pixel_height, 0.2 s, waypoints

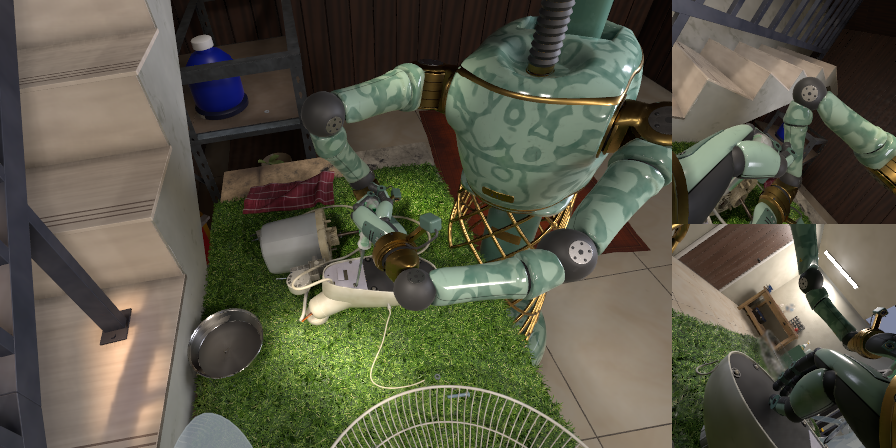R 64 641 508, 7 86 -50, 41 -48 -78, 5, tips 13 32 103, 18 50 105, 4 50 105. L 35 451 516, 36 11 93, 93 6 -37, 0, tips 30 -57 88, 16 -32 53, 5 -32 51. Camera 740, -7 71 71, 100 10 0

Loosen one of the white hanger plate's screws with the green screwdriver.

R397268093501500501526t498474503i500499500m500500500 L382192291500500500500t498495497i501497495m500497496
